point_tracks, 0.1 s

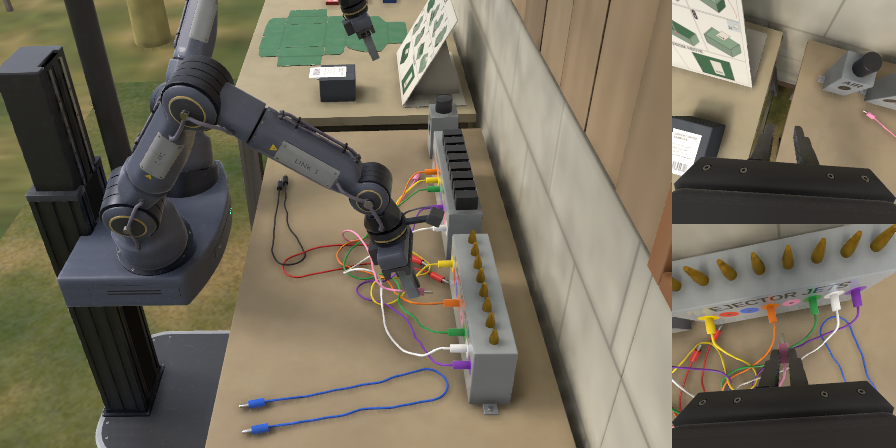R 139 115 1229, 37 78 52, -12 59 -80, 12. L 100 -463 1837, 38 72 59, 15 58 -80, 27. Base. Camera 1741, -4 -81 -59
0: (390.3, 235.6, 1.168)
1: (412.1, 280.5, 1.242)
2: (411.5, 292.3, 1.217)
10: (356.1, 11.9, 1.766)
11: (373.9, 55.1, 1.818)
12: (370.5, 48.5, 1.856)
base: (0.000, 0.000, 0.000)

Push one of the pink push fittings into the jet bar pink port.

0: (403.6, 258.4, 1.157)
1: (424.1, 303.3, 1.230)
2: (424.9, 311.1, 1.213)
10: (356.1, 11.8, 1.766)
11: (373.9, 55.0, 1.817)
12: (370.5, 48.5, 1.855)
